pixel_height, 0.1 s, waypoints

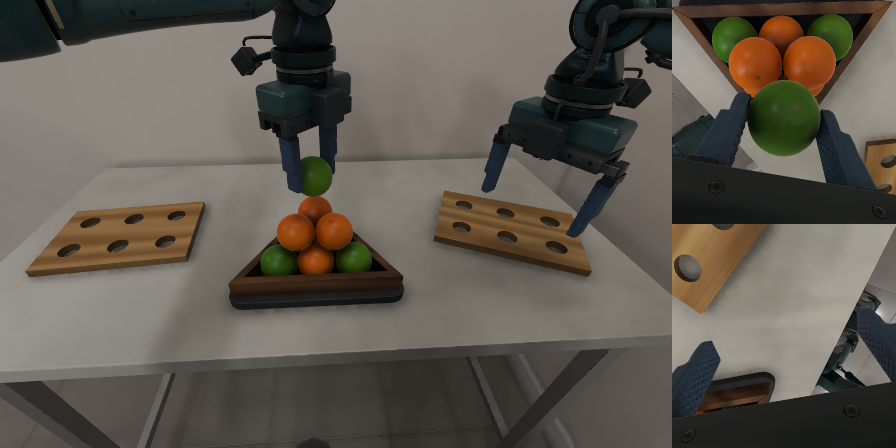R 257 231 345, -1 100 0, 55 0 -84, 110. L -33 206 379, 2 100 0, 66 -1 75, 53. Base. Head -4 38. Camera 384, 0 61 79, 100 0 0

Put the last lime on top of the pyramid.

R529202153500499500500 L311194143501500502494 B500500500 E501500
